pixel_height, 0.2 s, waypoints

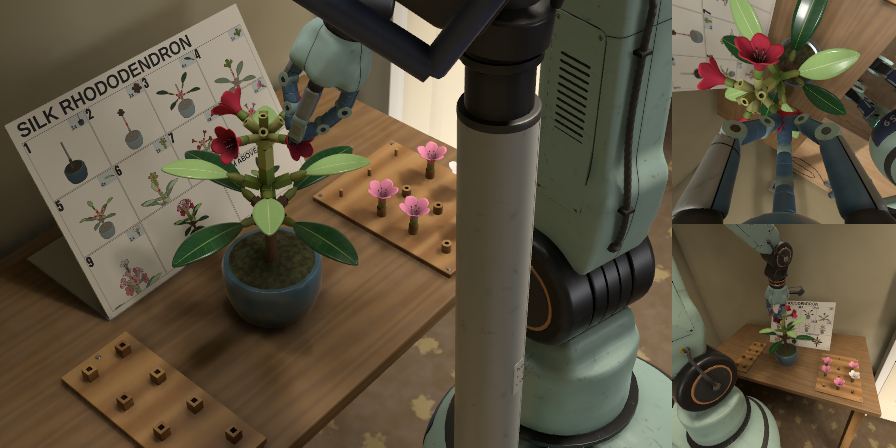R -42 689 950, -36 93 3, 62 26 -74, 1, tips 0 -11 146, 6 4 146, -6 4 147. Base. Camera 1016, 0 66 75, 100 0 0

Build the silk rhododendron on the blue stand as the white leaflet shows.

R299127325500500500508t500495500i504502500m496502500
